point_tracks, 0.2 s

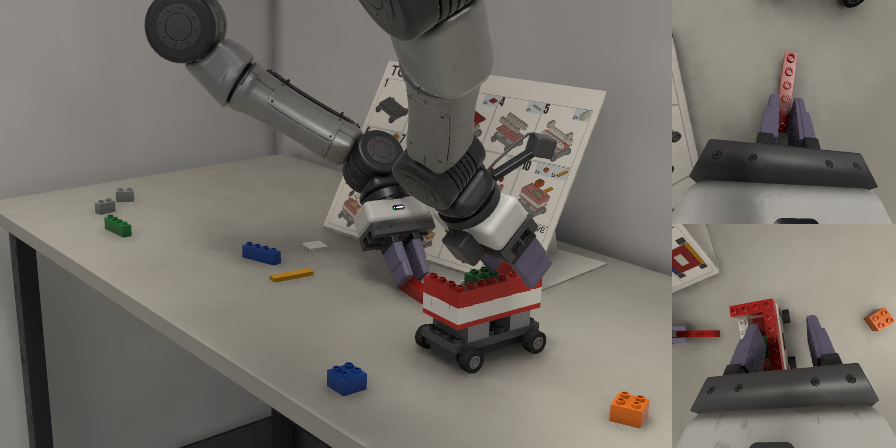R 202 41 1111, 56 60 57, 55 25 -80, 52. L 102 66 1351, 28 89 -36, -90 12 -41, 15. Base. Camera 488, 0 -96 -29
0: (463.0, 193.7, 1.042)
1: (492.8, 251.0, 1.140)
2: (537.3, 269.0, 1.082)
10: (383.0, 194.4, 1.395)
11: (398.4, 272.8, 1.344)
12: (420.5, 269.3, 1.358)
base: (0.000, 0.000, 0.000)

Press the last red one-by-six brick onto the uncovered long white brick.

0: (462.9, 193.8, 1.042)
1: (492.8, 251.1, 1.139)
2: (537.2, 269.2, 1.082)
10: (383.1, 194.5, 1.395)
11: (403.2, 272.1, 1.347)
12: (415.9, 270.1, 1.355)
